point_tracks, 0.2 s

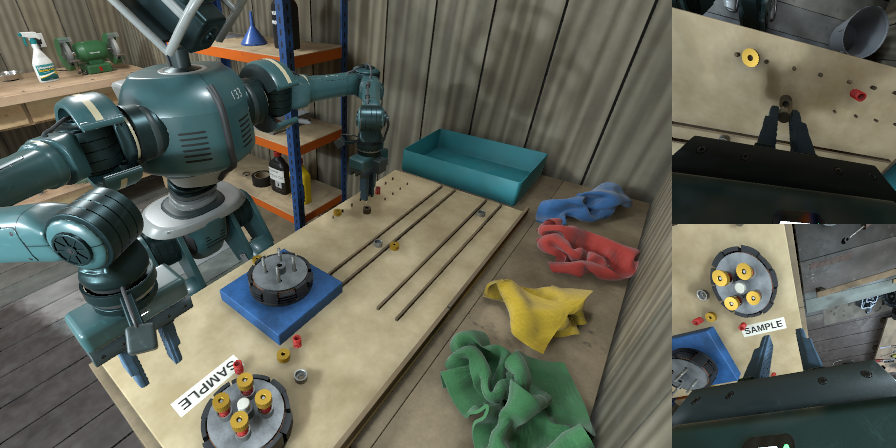R -226 177 462, 0 83 56, -65 42 -63, 34. L 86 -82 1002, 0 83 56, 65 -42 63, 16. Base. Camera 567, -1 -83 -56
0: (126.1, 294.3, 0.395)
1: (175.7, 349.2, 0.479)
2: (135.0, 377.4, 0.445)
10: (368.3, 151.8, 0.935)
11: (370.2, 190.5, 1.013)
12: (362.2, 195.4, 0.991)
base: (0.000, 0.000, 0.000)

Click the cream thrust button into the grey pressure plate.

0: (125.9, 294.9, 0.395)
1: (175.6, 349.6, 0.479)
2: (134.9, 377.9, 0.445)
10: (362.2, 139.1, 0.884)
11: (362.8, 181.9, 0.958)
12: (358.0, 184.6, 0.945)
